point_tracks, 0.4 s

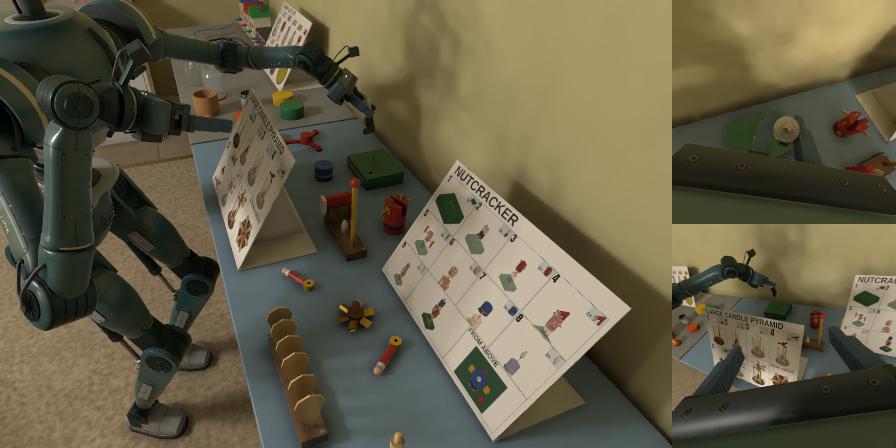R -226 -181 745, 62 -9 78, 75 36 -55, 110. L 91 -307 1186, 76 58 29, -18 62 -76, 23. Base. Camera 1474, 0 -79 -62
0: (132.9, 108.3, 0.651)
1: (180.6, 108.1, 0.780)
2: (225.5, 125.5, 0.709)
10: (335.1, 79.2, 1.151)
11: (367.8, 112.7, 1.169)
12: (369.8, 106.0, 1.202)
base: (0.000, 0.000, 0.000)

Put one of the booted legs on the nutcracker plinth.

0: (132.9, 108.2, 0.651)
1: (180.6, 108.1, 0.780)
2: (225.5, 125.4, 0.709)
10: (353.6, 98.4, 1.201)
11: (376.7, 136.1, 1.225)
12: (380.0, 131.6, 1.246)
